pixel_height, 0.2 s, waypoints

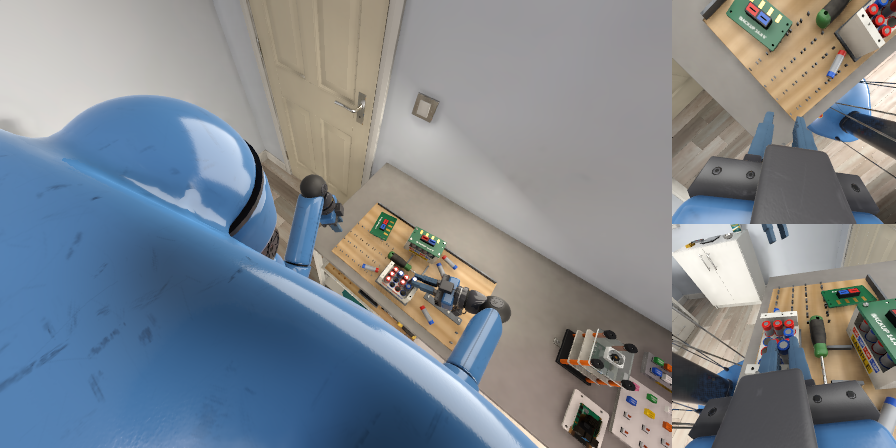R 278 770 199, -77 42 48, 53 0 85, 17. L 8 718 390, 32 95 -2, -6 0 -100, 30. Base. Camera 874, 0 88 48, 100 0 0

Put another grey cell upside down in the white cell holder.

R415280098500500500510 L337224156 B500500500
